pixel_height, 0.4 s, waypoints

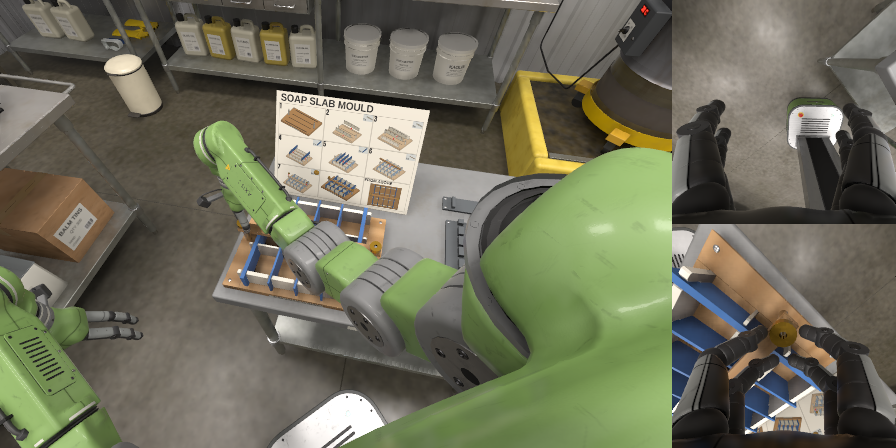R -228 681 486, 0 100 0, -54 0 84, 34, tips 18 -25 147, 18 25 147, -18 12 143, -18 -14 144. L -467 646 152, 0 100 0, 84 0 55, 126, tips 18 74 147, 18 -74 147, -18 -74 147, -18 74 147. Base. Head -33 55. Camera 773, 0 82 57, 100 0 0

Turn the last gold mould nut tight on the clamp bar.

R244216092500402500506t500497500i500503500m500515503r500487503 L093348128 B500500500
